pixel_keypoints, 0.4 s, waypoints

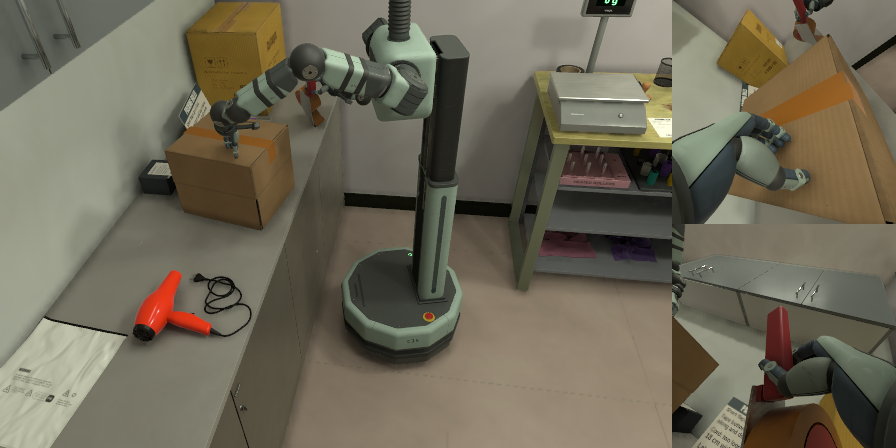R -109 -533 2038, -81 52 -28, -26 -73 -63, 0, tips 37 37 98, 15 53 105, 4 38 101, -9 40 99. L -311 -230 1583, 4 76 65, 23 62 -75, 44, tips 12 -11 105, 17 -65 105, 3 -68 106, -10 -66 102. Base. Camera 1895, -4 -76 -64

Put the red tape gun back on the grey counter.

R484282478465316491462311489t485536474i501467482m500493496r500500500 L393340504401398508400386500t502492499i500500500m500504500r500500500 B500500500
